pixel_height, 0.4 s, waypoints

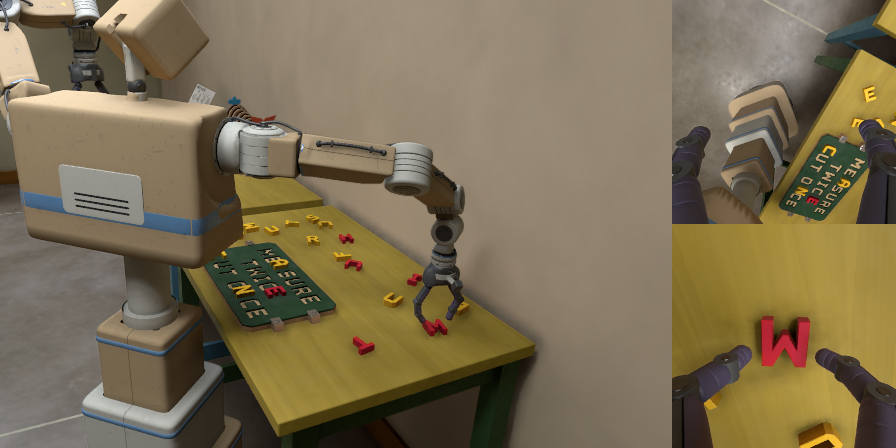R 285 681 1170, 0 100 1, -97 1 -25, 55, tips 0 -36 146, 0 36 146. L -680 298 1541, 0 100 0, 58 0 82, 126, tips 0 75 146, 0 -74 147. Base. Camera 701, 2 36 93, 100 -5 0

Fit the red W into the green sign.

R434321005500500500499t500500500 L091116403 B500500500
